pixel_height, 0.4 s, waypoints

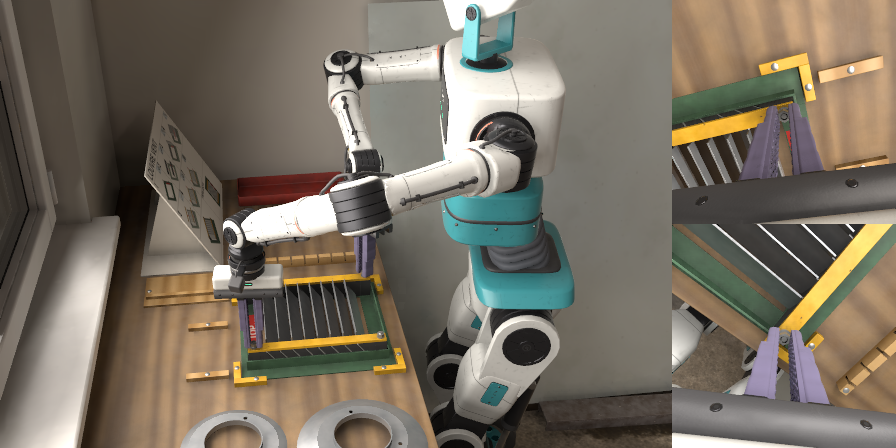R 55 1065 1561, 0 100 0, -61 0 80, 12. L -171 1065 1314, 1 100 0, -100 1 -2, 12. Base. Camera 1135, 0 52 85, 100 1 0

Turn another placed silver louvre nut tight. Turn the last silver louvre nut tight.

R364268070501603501488 L253339070501602500488 B500500500
